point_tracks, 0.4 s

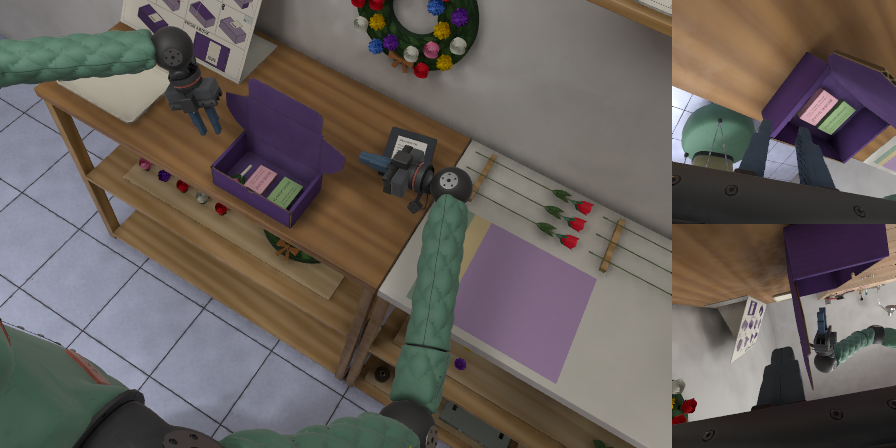R 66 -149 1292, -85 -35 40, -51 71 -48, 0. L -293 -222 1332, 22 68 70, 96 -5 -26, 27. Base. Camera 1987, 10 -51 -85
0: (412.5, 173.7, 1.244)
1: (366.6, 154.2, 1.297)
2: (362.2, 160.0, 1.287)
10: (188.1, 83.7, 1.248)
11: (218.1, 126.6, 1.326)
12: (199.7, 128.4, 1.338)
base: (0.000, 0.000, 0.000)

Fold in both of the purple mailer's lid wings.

0: (412.5, 173.8, 1.244)
1: (367.0, 153.6, 1.297)
2: (361.7, 160.7, 1.286)
10: (167.1, 68.9, 1.271)
11: (206.6, 109.0, 1.328)
12: (190.5, 118.5, 1.333)
